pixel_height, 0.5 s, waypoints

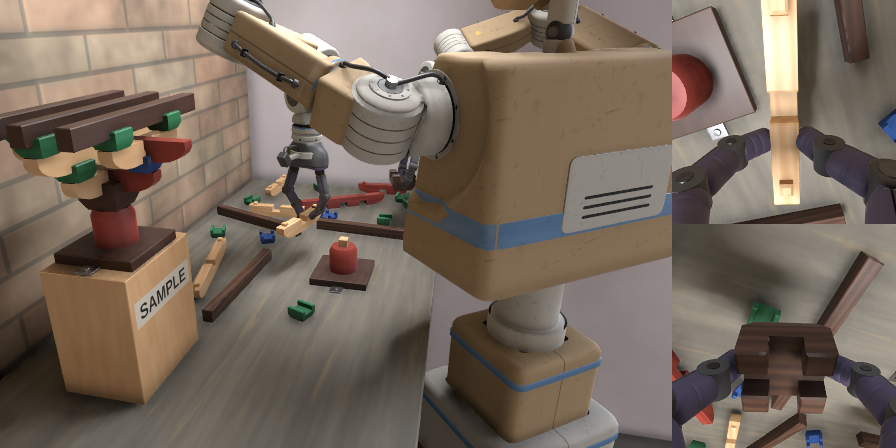R 162 359 1191, -26 97 -1, 5 0 -100, 47, tips 0 -32 145, 0 32 146. L -57 378 1009, -1 100 -3, -87 0 49, 12, tips 0 15 145, 0 -13 146. Base. Camera 487, 0 37 93, 100 -1 0

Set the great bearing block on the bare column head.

R402176129500500500485t500530489i500457481 L306211109500500500488t500474487i500538476 B521475655
